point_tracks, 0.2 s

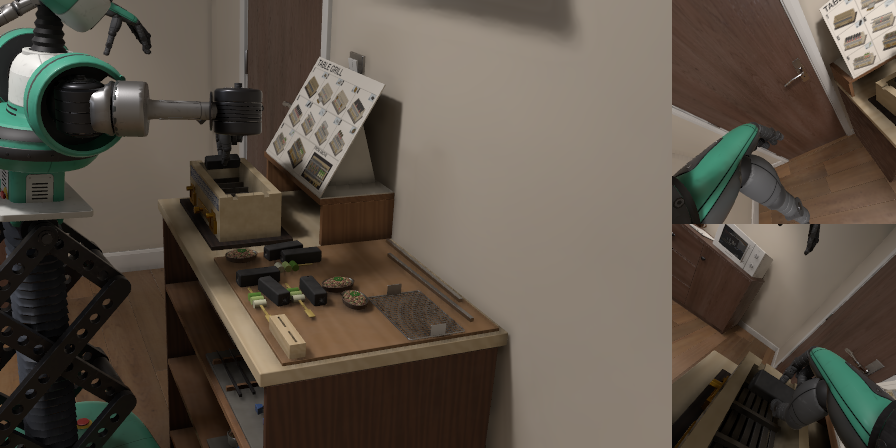R -295 -176 2071, -15 80 58, -34 -59 73, 14, tips 15 27 124, 16 67 125, 7 45 62, -10 43 56, -22 42 50. L -588 -489 2236, -4 94 34, -84 15 -51, 96, tips 15 12 123, 21 -106 124, 4 -106 125, -13 -107 122, -28 -104 102. Base. Camera 1525, 5 -94 -34
0: (225.2, 115.1, 2.002)
1: (223.5, 159.1, 2.058)
2: (220.4, 152.2, 2.083)
3: (0.015, 0.027, 0.124)
4: (0.016, 0.067, 0.125)
5: (0.007, 0.045, 0.062)
6: (-0.010, 0.043, 0.056)
7: (-0.022, 0.042, 0.050)
10: (124.5, 5.7, 2.195)
11: (106.1, 50.3, 2.207)
12: (146.4, 48.9, 2.266)
13: (0.015, 0.012, 0.123)
14: (0.021, -0.106, 0.124)
15: (0.004, -0.106, 0.125)
16: (-0.013, -0.107, 0.122)
17: (-0.028, -0.104, 0.102)
base: (0.000, 0.000, 0.000)

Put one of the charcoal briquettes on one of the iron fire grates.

0: (224.9, 125.7, 2.014)
1: (222.7, 167.7, 2.076)
2: (220.9, 163.6, 2.090)
3: (0.016, 0.039, 0.120)
4: (0.017, 0.054, 0.122)
6: (-0.010, 0.042, 0.056)
10: (124.6, 5.6, 2.195)
11: (106.1, 50.3, 2.207)
12: (146.4, 48.9, 2.266)
